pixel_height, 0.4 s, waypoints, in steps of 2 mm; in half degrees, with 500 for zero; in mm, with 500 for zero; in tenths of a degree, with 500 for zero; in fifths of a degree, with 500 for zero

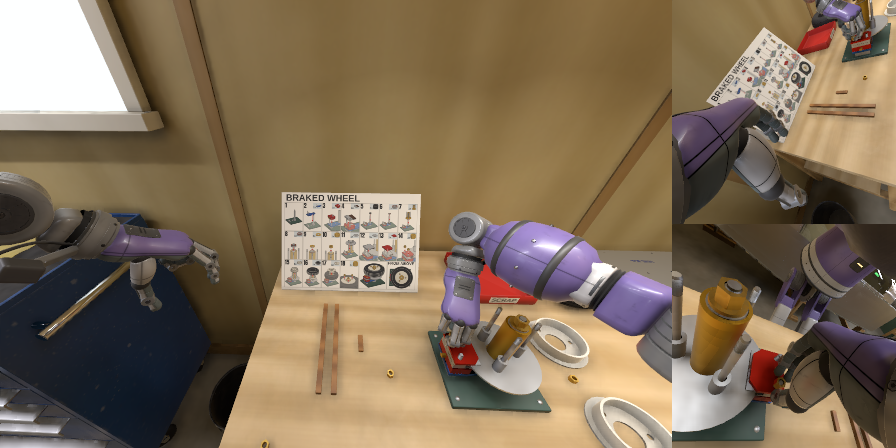R 253 457 279, -1 100 0, -38 0 -92, 17, tips 15 31 124, 24 63 126, 7 63 125, -10 40 66. L -263 306 268, 0 100 0, -72 0 -69, 75, tips 15 -2 125, 24 -92 126, 7 -92 126, -10 -40 66. Base. Head 1 33. Camera 1374, 0 54 84, 100 0 0

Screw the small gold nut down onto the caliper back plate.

R453332458500504500490t500504500i500493500m499495500r500500500 L185287534500500500499i500500500m500500500r500500499 B500499500 E501499
